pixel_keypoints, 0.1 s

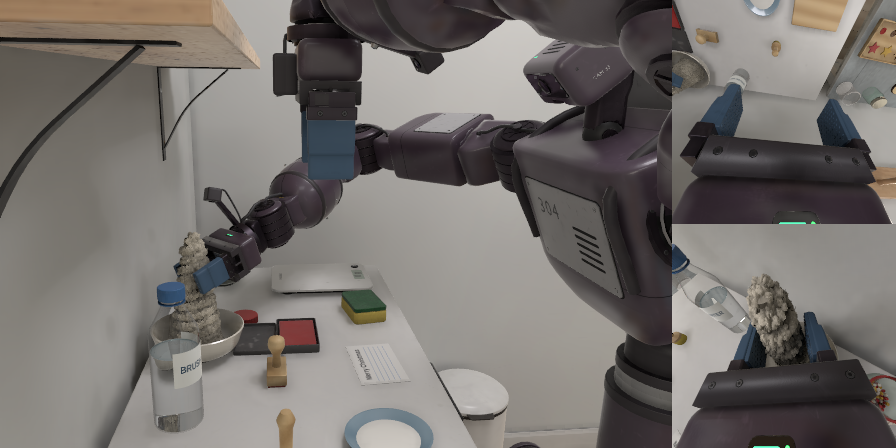R -228 84 890, -65 48 -59, -73 -16 67, 47. L -10 -63 524, -1 97 25, 11 25 -96, 94. Camera 441, 1 -97 -25

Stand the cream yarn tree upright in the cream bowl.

R413521500377587484341566515 L489199500
